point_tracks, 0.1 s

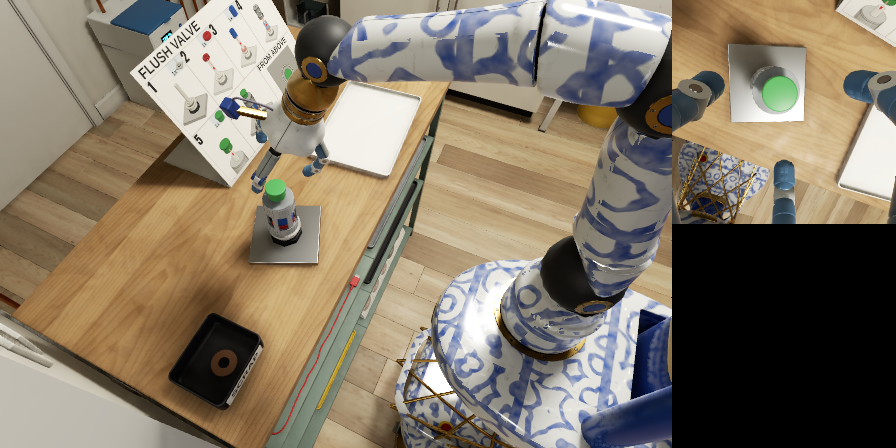R -96 -98 693, -35 38 86, 47 -72 51, 89, tips 0 -53 146, 46 26 146, -45 26 147. Base. Camera 761, -3 -54 -84
0: (295.6, 119.7, 0.590)
1: (256.7, 185.7, 0.666)
2: (293.4, 141.8, 0.721)
3: (0.000, -0.053, 0.146)
4: (0.046, 0.026, 0.146)
5: (-0.045, 0.026, 0.147)
base: (0.000, 0.000, 0.000)

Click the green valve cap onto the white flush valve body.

0: (315.6, 121.7, 0.577)
1: (262.4, 181.2, 0.648)
2: (299.3, 136.8, 0.705)
3: (0.000, -0.053, 0.147)
4: (0.046, 0.027, 0.146)
5: (-0.046, 0.027, 0.147)
